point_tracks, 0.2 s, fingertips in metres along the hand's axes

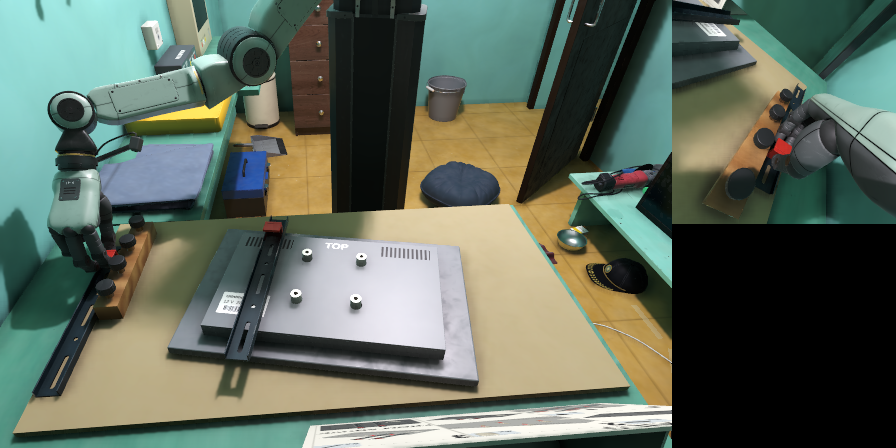R -439 59 811, 1 78 62, 7 62 -78, 20, tips 19 36 149, 31 75 150, 8 75 149, -13 49 79. Base. Camera 595, -1 -78 -62
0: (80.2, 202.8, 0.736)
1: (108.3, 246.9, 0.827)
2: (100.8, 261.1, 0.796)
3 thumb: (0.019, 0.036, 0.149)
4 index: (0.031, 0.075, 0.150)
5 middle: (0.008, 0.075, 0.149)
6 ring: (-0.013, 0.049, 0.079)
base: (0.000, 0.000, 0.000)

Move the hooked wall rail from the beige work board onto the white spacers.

0: (79.3, 201.0, 0.734)
1: (105.7, 248.9, 0.817)
2: (101.9, 256.0, 0.801)
3 thumb: (0.023, 0.071, 0.135)
4 index: (0.028, 0.058, 0.144)
5 middle: (0.007, 0.059, 0.142)
6 ring: (-0.013, 0.049, 0.075)
